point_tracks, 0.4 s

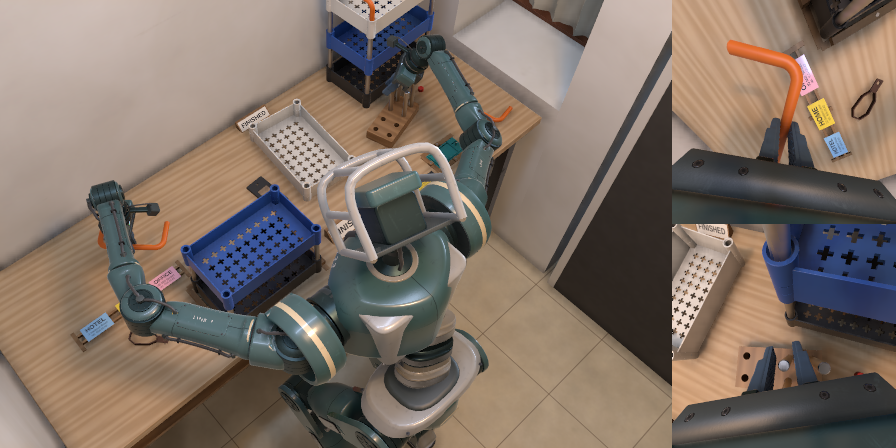R 153 -395 2023, -48 36 80, 29 -80 53, 24. L -502 53 1709, 0 55 84, -1 84 -55, 13. Base. Camera 2317, 1 -55 -84
0: (411.2, 63.7, 1.927)
1: (385.9, 91.5, 2.012)
2: (389.7, 80.9, 2.035)
10: (116.5, 217.7, 1.609)
11: (128.3, 250.6, 1.700)
12: (130.6, 239.2, 1.718)
base: (0.000, 0.000, 0.000)

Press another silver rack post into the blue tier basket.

0: (410.2, 71.5, 1.951)
1: (385.2, 98.6, 2.036)
2: (388.9, 88.0, 2.059)
10: (116.5, 217.7, 1.608)
11: (128.7, 248.3, 1.704)
12: (130.2, 241.3, 1.714)
